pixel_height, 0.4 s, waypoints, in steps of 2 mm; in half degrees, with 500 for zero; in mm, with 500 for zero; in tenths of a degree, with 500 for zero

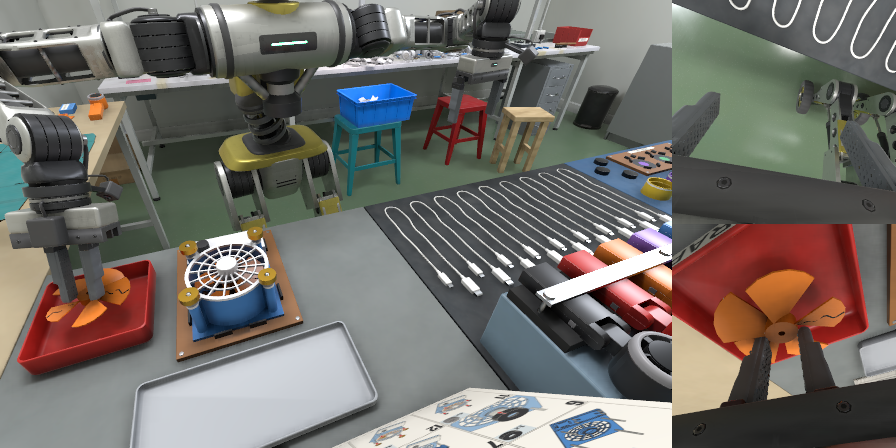R -359 356 312, 5 91 -41, 99 0 12, 25. L 318 251 763, 0 100 0, -88 0 -47, 110. Base. Camera 1223, 0 60 80, 100 0 0

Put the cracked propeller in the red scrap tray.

R093306416500500500475 L471112486 B500500500
